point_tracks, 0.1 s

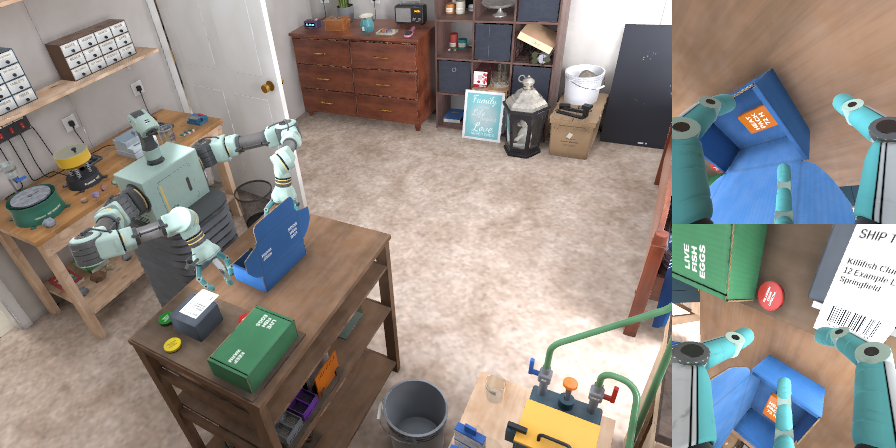R -369 184 1646, 46 82 33, -58 -1 82, 75, tips 0 -45 146, 39 23 147, -39 23 147. L -192 -8 1894, 0 90 43, 59 -34 73, 114, tips 0 65 147, 56 -32 146, -56 -32 147. Base. Camera 2053, -13 -79 -60
0: (202.7, 249.5, 1.606)
1: (228.5, 280.3, 1.608)
2: (217.2, 277.5, 1.685)
3: (0.000, -0.045, 0.146)
4: (0.039, 0.023, 0.147)
5: (-0.039, 0.023, 0.147)
10: (282.8, 191.2, 1.842)
11: (295.6, 214.9, 1.942)
12: (272.0, 226.9, 1.845)
13: (0.000, 0.065, 0.147)
14: (0.056, -0.032, 0.146)
15: (-0.056, -0.032, 0.147)
base: (0.000, 0.000, 0.000)

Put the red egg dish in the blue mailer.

0: (209.4, 255.8, 1.575)
1: (229.8, 291.2, 1.584)
2: (223.8, 280.1, 1.667)
3: (0.000, -0.045, 0.147)
10: (283.1, 191.3, 1.842)
11: (295.9, 215.0, 1.943)
12: (272.2, 227.0, 1.845)
13: (0.000, 0.066, 0.147)
